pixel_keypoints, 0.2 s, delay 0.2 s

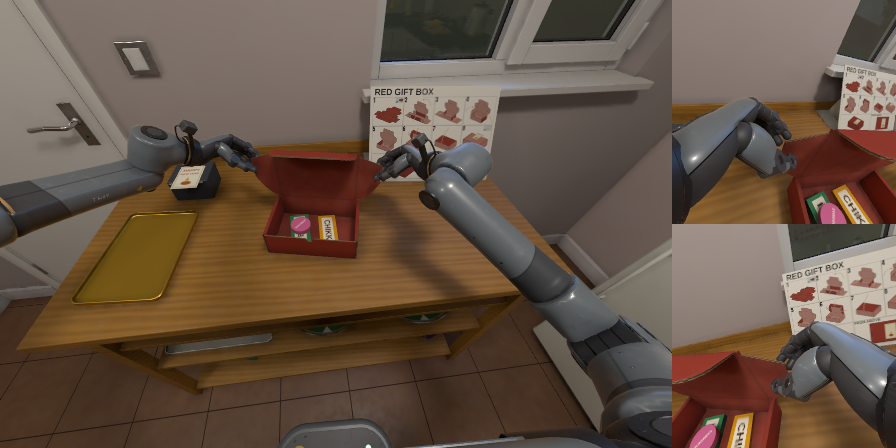R 111 -133 639, -72 28 63, 27 -72 64, 24, tips 17 26 124, 25 67 125, 6 67 124, -14 67 121. L -217 -160 662, 76 41 51, 4 75 -67, 24, tips 17 -26 124, 25 -67 125, 6 -67 125, -14 -67 121. Base. Head -4 47. Camera 1404, 0 -68 -73

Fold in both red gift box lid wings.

R580389506535428509538415501t500500500i500500500m500500500r500499500 L378370501422419498425402506t500500500i500500500m500500500r500500500 B500500500
